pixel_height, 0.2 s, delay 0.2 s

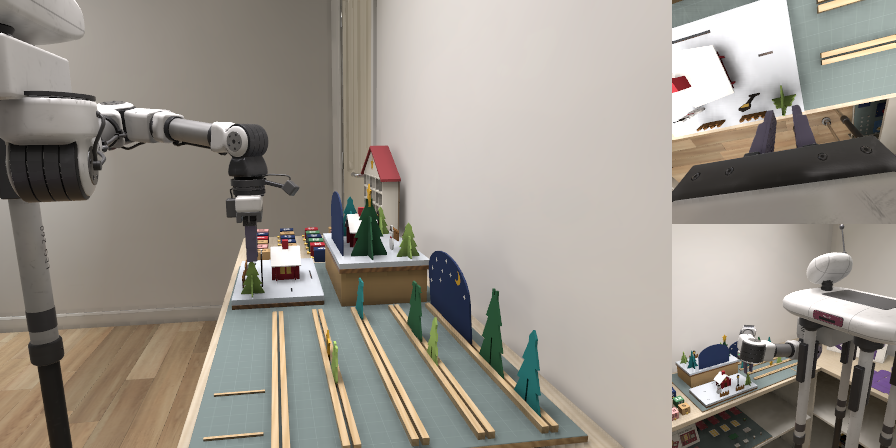R -172 220 910, 0 100 1, 13 1 -99, 24. Base. Camera 334, 0 17 98, 100 1 0

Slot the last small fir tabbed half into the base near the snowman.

R260242147500523501500
